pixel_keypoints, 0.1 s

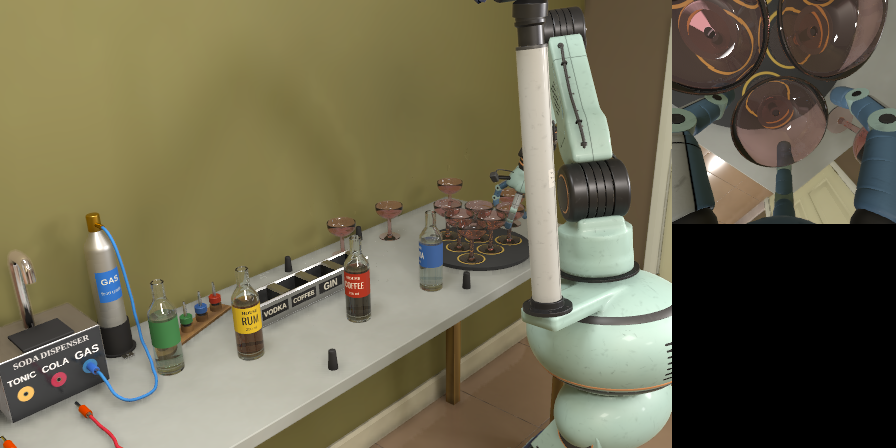R 499 -30 1942, -15 82 56, 38 -48 79, 91, tips 0 -63 147, 52 30 147, -32 19 147. Base. Camera 776, -6 -93 -35

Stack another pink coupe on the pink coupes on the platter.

R687429500671498498678469502t500501499i500500500m497502500 B500500500
